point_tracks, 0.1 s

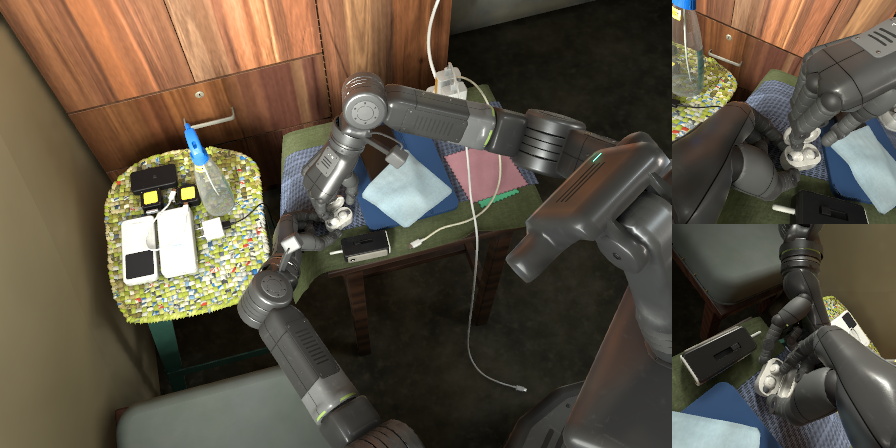R 7 -31 1240, 19 45 87, -79 60 -14, 16, tips 15 26 125, 15 69 126, 6 43 74, -10 40 66, -22 39 60. L -12 4 1253, 76 -16 62, 55 68 -49, 12, tips 14 -29 125, 15 -66 125, 6 -45 62, -10 -43 56, -22 -42 51. Camera 1633, -8 -49 -87
0: (325.1, 170.5, 1.135)
1: (346.9, 199.4, 1.242)
2: (330.8, 211.6, 1.237)
3: (0.015, 0.026, 0.125)
4: (0.015, 0.069, 0.126)
5: (0.006, 0.043, 0.074)
6: (-0.010, 0.040, 0.066)
7: (-0.022, 0.039, 0.060)
10: (272.5, 237.1, 1.179)
11: (332.8, 231.4, 1.246)
12: (323.1, 219.2, 1.261)
13: (0.014, -0.029, 0.125)
14: (0.015, -0.066, 0.125)
15: (0.006, -0.045, 0.062)
16: (-0.010, -0.043, 0.056)
17: (-0.022, -0.042, 0.051)

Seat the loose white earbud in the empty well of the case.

0: (325.7, 167.0, 1.124)
1: (347.4, 196.5, 1.231)
2: (331.6, 208.6, 1.226)
4: (0.015, 0.068, 0.125)
5: (0.006, 0.044, 0.073)
7: (-0.021, 0.039, 0.060)
10: (272.5, 237.1, 1.178)
11: (330.9, 229.1, 1.248)
12: (324.8, 221.5, 1.258)
13: (0.015, -0.037, 0.122)
14: (0.016, -0.058, 0.123)
17: (-0.021, -0.042, 0.051)
